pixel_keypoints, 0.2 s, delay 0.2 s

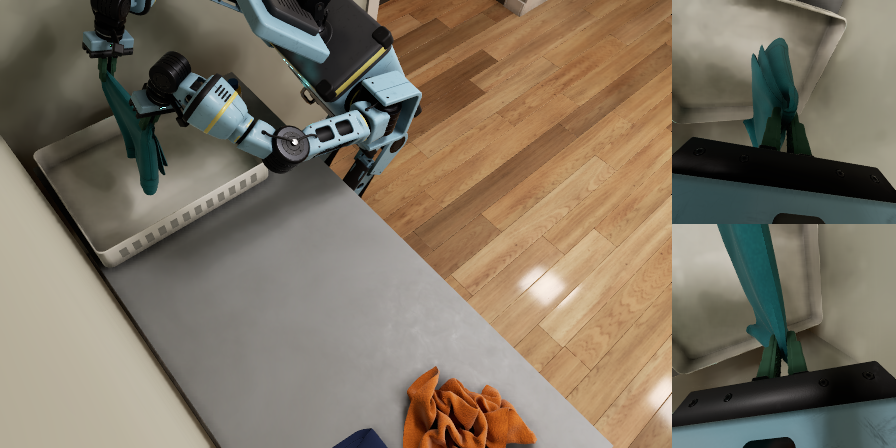R -613 -395 1386, -35 66 66, -69 30 -66, 10. L -477 -252 1308, -53 41 75, -69 31 -65, 9. Base. Camera 1367, 6 -53 -84

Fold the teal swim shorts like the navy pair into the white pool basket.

R258232495257291490249292493 L307323496288366493296364491 B500500500
